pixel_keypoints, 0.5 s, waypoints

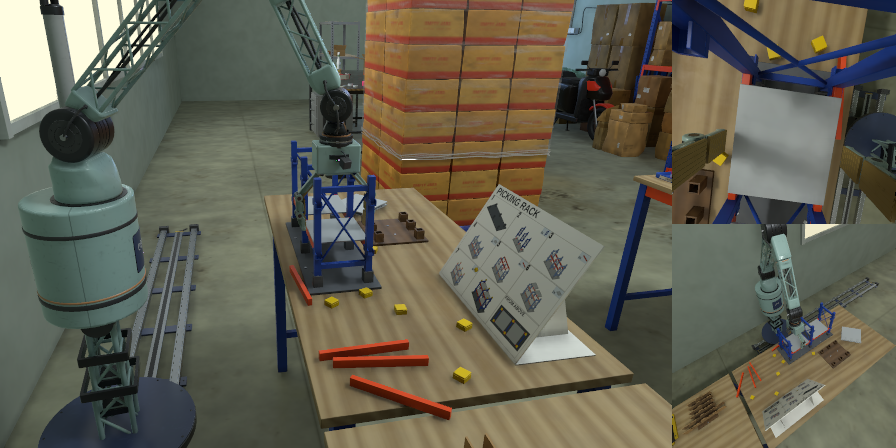R -3 5 1415, -1 93 37, -98 7 -20, 168. Base. Camera 658, 1 -93 -37

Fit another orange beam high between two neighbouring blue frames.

R464435468493489487437507451 B500500500
